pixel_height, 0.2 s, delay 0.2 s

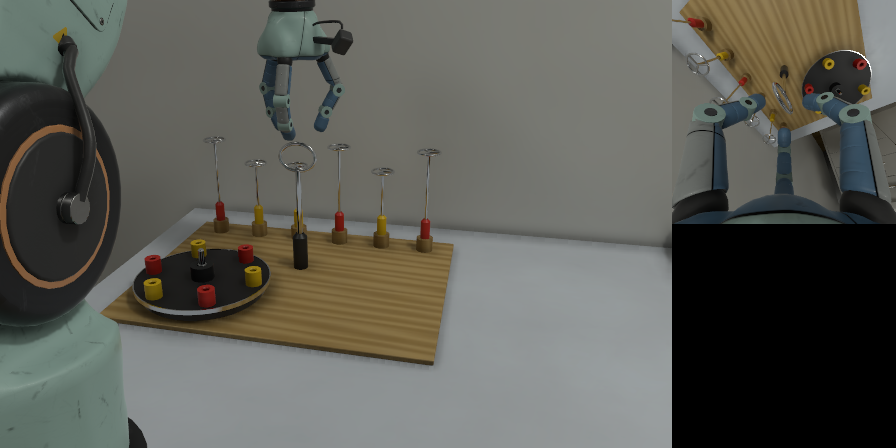R -56 194 843, 1 100 1, -96 1 -27, 49, tips 0 -32 146, 28 16 147, -28 16 147. Base. Camera 423, 0 38 93, 100 1 0

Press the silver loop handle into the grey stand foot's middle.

R297153184500500500501t500499499i500500500m500500500 B500500500
